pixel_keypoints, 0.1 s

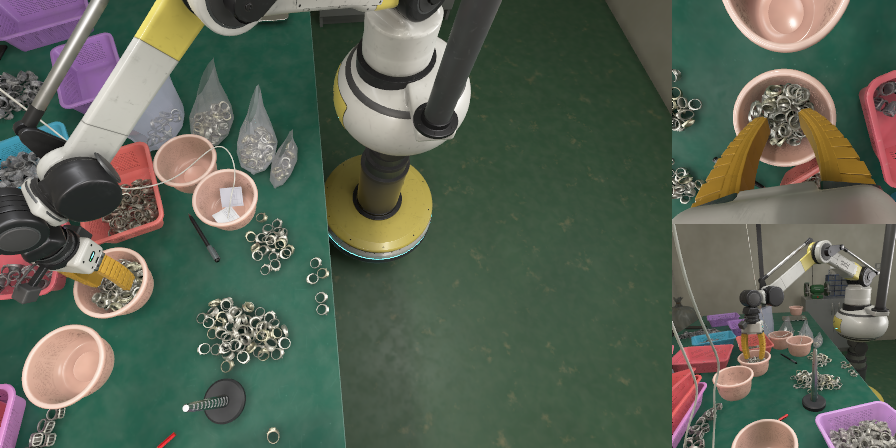R -455 118 730, 0 47 88, -100 -8 4, 45. Camera 784, 0 -40 -92

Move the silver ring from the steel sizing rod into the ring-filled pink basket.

R230543458284582464256577464
